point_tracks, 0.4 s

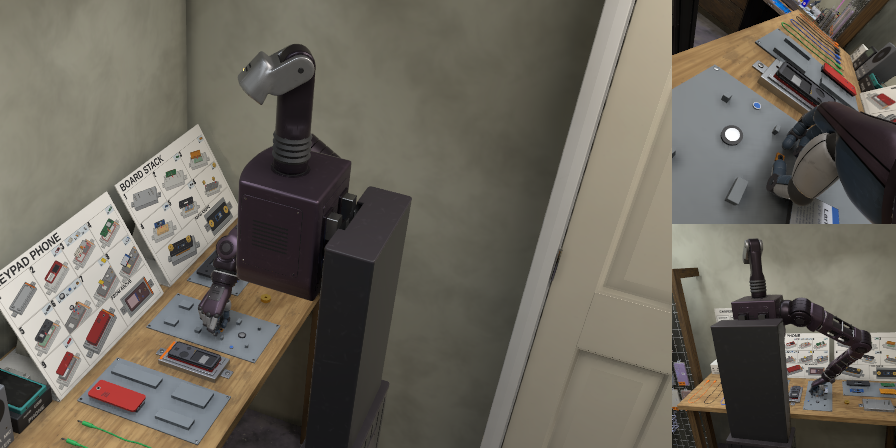R -282 261 1851, 0 88 48, -41 44 -80, 7, tips 14 25 91, 15 53 92, 5 36 62, -8 35 54, -18 33 48. Base. Camera 2077, 9 -84 -53
0: (215.8, 289.1, 1.793)
1: (222.4, 327.1, 1.862)
2: (216.6, 333.2, 1.840)
3: (0.014, 0.025, 0.091)
4: (0.015, 0.053, 0.092)
5: (0.005, 0.036, 0.062)
6: (-0.008, 0.035, 0.054)
7: (-0.018, 0.033, 0.048)
base: (0.000, 0.000, 0.000)

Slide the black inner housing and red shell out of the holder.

0: (215.9, 286.3, 1.788)
1: (222.5, 324.5, 1.857)
2: (216.6, 330.6, 1.835)
4: (0.015, 0.053, 0.091)
6: (-0.008, 0.034, 0.055)
7: (-0.018, 0.033, 0.049)
